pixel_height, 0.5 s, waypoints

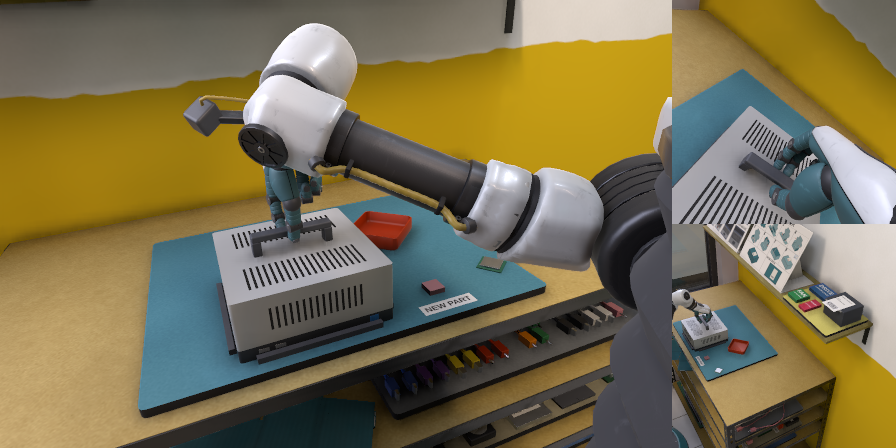R -76 231 497, 0 100 0, -35 0 94, 17, tips 15 30 124, 24 62 125, 6 62 125, -10 40 66, -21 39 60. Base. Camera 356, -3 42 91, 100 7 0

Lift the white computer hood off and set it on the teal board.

R289226125500500500483t502523492i498487496m500488495r500500497l501500497 B500500500
